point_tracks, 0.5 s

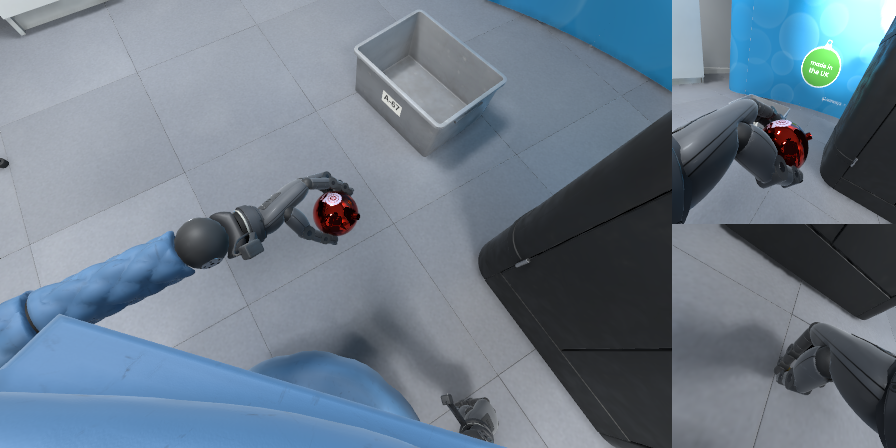R 310 461 830, -22 38 90, 92 -22 32, 0, tips 14 41 123, 24 48 124, 6 45 66, -13 42 59. L 0 -14 576, 80 31 51, -24 95 -20, 71, tips 17 -7 124, 28 -94 125, 6 -95 125, -16 -89 121. Head 15 69. Camera 969, 0 -36 -93
0: (489.5, 413.7, 0.723)
1: (455.8, 409.0, 0.827)
2: (462.2, 405.8, 0.834)
3: (0.014, 0.041, 0.123)
4: (0.024, 0.048, 0.124)
5: (0.006, 0.045, 0.066)
6: (-0.013, 0.042, 0.059)
10: (272.8, 190.3, 0.514)
11: (328.7, 240.2, 0.567)
12: (341.0, 190.6, 0.585)
13: (0.017, -0.007, 0.124)
14: (0.028, -0.094, 0.125)
15: (0.006, -0.095, 0.125)
16: (-0.016, -0.089, 0.121)
head: (0.260, 1.200)

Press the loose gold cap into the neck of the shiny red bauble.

0: (490.9, 414.4, 0.718)
1: (455.4, 410.3, 0.821)
2: (464.7, 405.7, 0.830)
3: (0.016, 0.026, 0.124)
4: (0.026, 0.067, 0.125)
5: (0.006, 0.044, 0.070)
6: (-0.013, 0.041, 0.062)
10: (272.7, 190.3, 0.514)
11: (329.7, 236.1, 0.568)
12: (340.0, 194.4, 0.583)
13: (0.021, -0.044, 0.117)
14: (0.026, -0.068, 0.125)
15: (0.005, -0.081, 0.124)
16: (-0.017, -0.089, 0.121)
head: (0.258, 1.199)
